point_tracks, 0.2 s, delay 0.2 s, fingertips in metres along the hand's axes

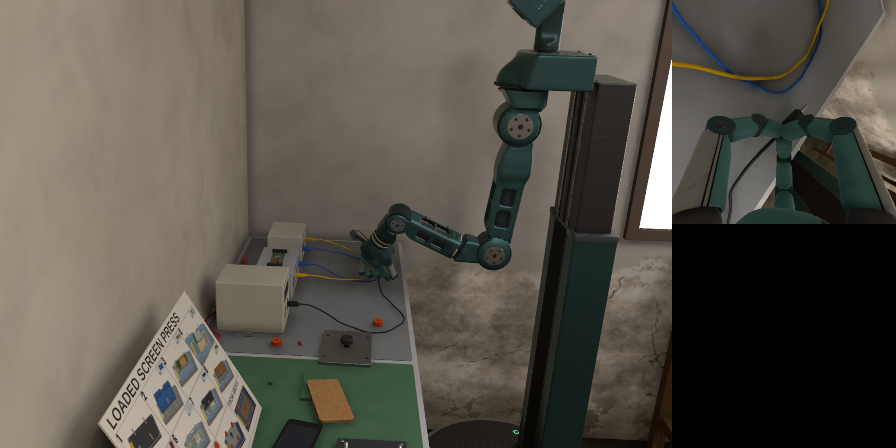R 131 147 1889, 13 61 78, 96 -29 6, 1, tips 0 -10 137, 5 3 135, -9 5 137. Base. Camera 791, 3 -95 -33
0: (376.2, 249.4, 1.795)
1: (376.2, 274.1, 1.888)
2: (383.0, 272.0, 1.889)
3 thumb: (0.000, -0.010, 0.137)
4 index: (0.005, 0.003, 0.135)
5 middle: (-0.009, 0.005, 0.137)
base: (0.000, 0.000, 0.000)

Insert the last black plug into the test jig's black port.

0: (370.1, 245.6, 1.714)
1: (367.0, 271.1, 1.808)
2: (373.3, 268.4, 1.812)
3 thumb: (0.000, -0.004, 0.133)
4 index: (0.001, 0.001, 0.131)
5 middle: (-0.002, 0.001, 0.131)
